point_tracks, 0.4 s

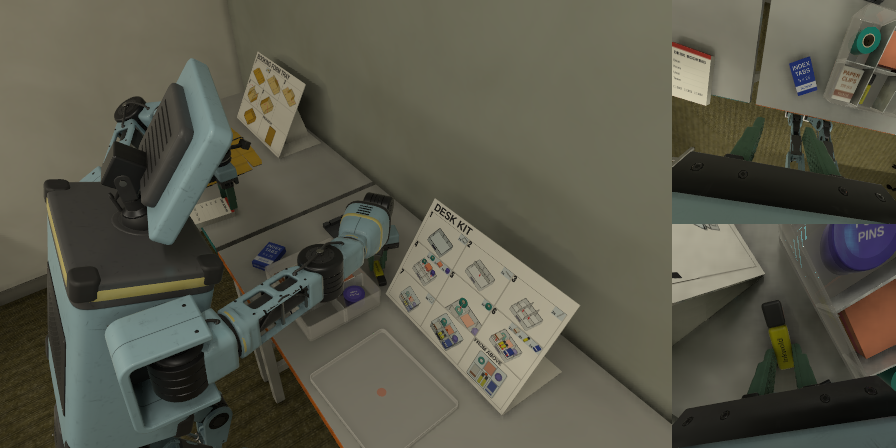R 117 116 1383, 4 76 65, -98 16 -13, 23. L -292 -68 1317, 6 77 64, 52 52 -67, 54. Base. Camera 1012, -6 -76 -65
0: (376.4, 231.9, 1.306)
1: (383.1, 262.2, 1.386)
2: (368.6, 264.7, 1.380)
10: (218.2, 160.5, 1.241)
11: (232.9, 204.7, 1.293)
12: (222.7, 191.5, 1.342)
base: (0.000, 0.000, 0.000)

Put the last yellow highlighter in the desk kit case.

0: (374.8, 209.2, 1.251)
1: (378.0, 242.6, 1.330)
2: (370.8, 243.9, 1.327)
10: (218.1, 160.5, 1.240)
11: (232.8, 204.6, 1.292)
12: (222.7, 191.5, 1.342)
